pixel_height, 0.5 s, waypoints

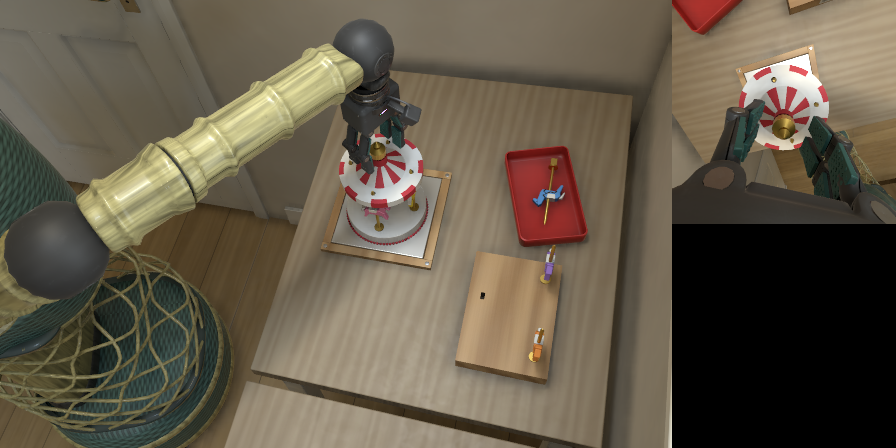R -71 956 699, -1 100 1, -74 0 -67, 60. Camera 1177, -13 86 50, 99 15 0

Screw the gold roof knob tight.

R374139239500500500500
